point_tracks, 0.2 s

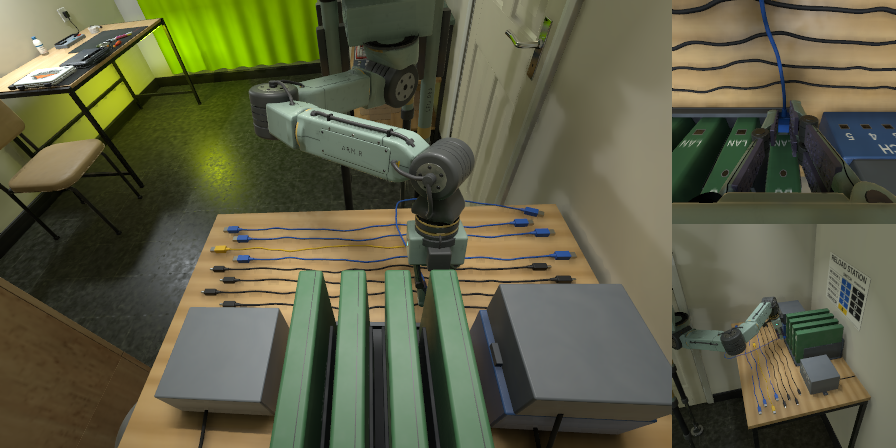R 167 129 567, 9 83 55, 99 -2 -13, 14. Camera 592, -11 -66 -74
0: (433.8, 241.4, 0.501)
1: (419.0, 295.3, 0.569)
2: (438.5, 295.4, 0.564)

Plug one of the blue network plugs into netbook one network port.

0: (433.8, 244.8, 0.498)
1: (422.7, 298.9, 0.564)
2: (434.5, 299.0, 0.562)
